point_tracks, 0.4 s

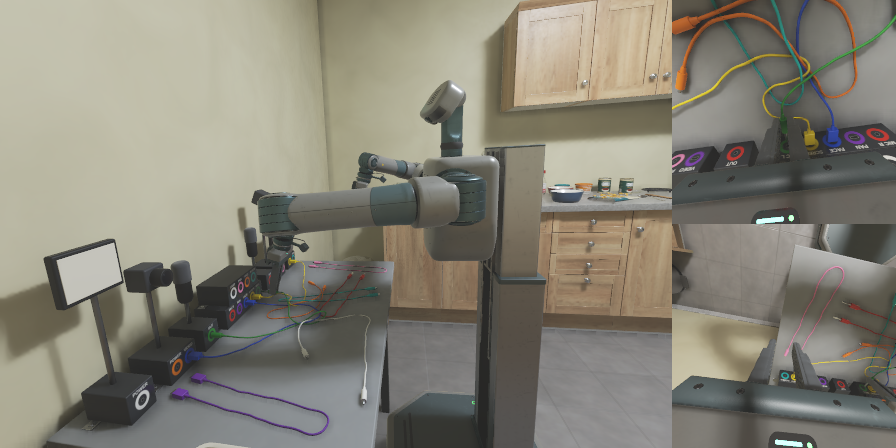R 89 -36 1511, -21 95 24, -17 21 -96, 31. L -225 239 1178, -21 94 26, -21 21 -95, 12. Base. Camera 1301, -6 -98 -20
0: (360.1, 190.3, 1.482)
1: (354.7, 214.3, 1.535)
2: (353.5, 216.3, 1.486)
10: (278.4, 258.6, 1.147)
11: (271.0, 290.7, 1.162)
12: (274.6, 287.1, 1.193)
base: (0.000, 0.000, 0.000)

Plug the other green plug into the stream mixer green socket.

10: (276.5, 258.0, 1.150)
11: (270.3, 289.6, 1.170)
12: (272.5, 287.3, 1.190)
